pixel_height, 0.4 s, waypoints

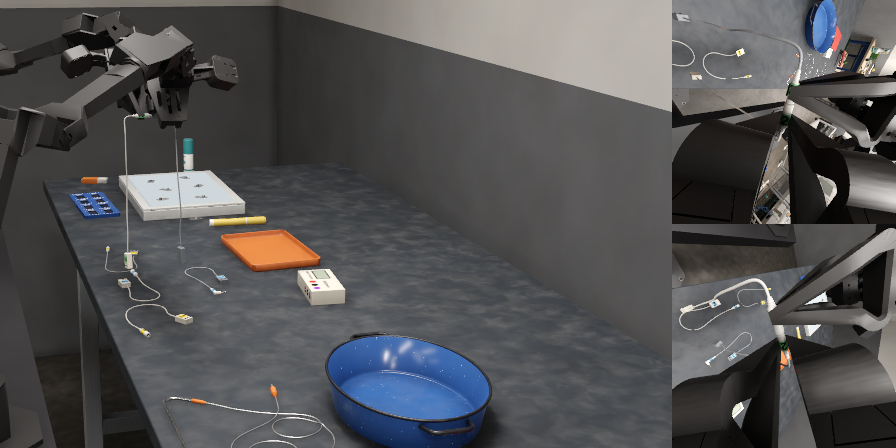R -294 323 1869, -25 64 73, -20 -77 61, 6. L -328 323 1871, 26 63 -73, 22 -78 -59, 7. Camera 649, 0 26 96, 100 -2 0

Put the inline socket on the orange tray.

R155110329501500501518 L137112325501500499496
